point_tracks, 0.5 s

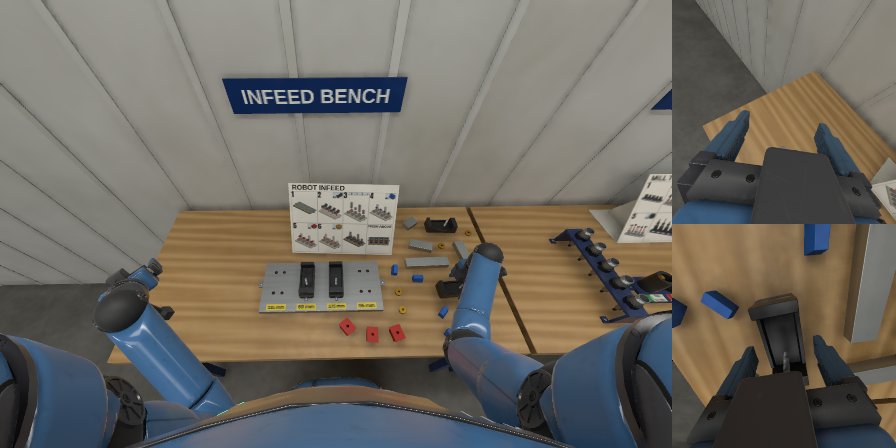R 452 228 906, 0 61 79, -9 -79 61, 80. L -517 137 632, -56 -9 82, 68 -61 40, 94. Base. Camera 911, 0 -61 -80
0: (471.7, 270.0, 0.811)
1: (462.9, 298.1, 0.876)
2: (452.2, 272.6, 0.936)
10: (128.4, 291.0, 0.534)
11: (156.0, 261.3, 0.655)
12: (111.2, 292.2, 0.609)
base: (0.000, 0.000, 0.000)

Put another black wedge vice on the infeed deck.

0: (468.4, 273.3, 0.830)
1: (460.1, 300.5, 0.895)
2: (449.8, 275.3, 0.956)
10: (128.3, 291.1, 0.534)
11: (155.9, 261.3, 0.655)
12: (111.1, 292.3, 0.609)
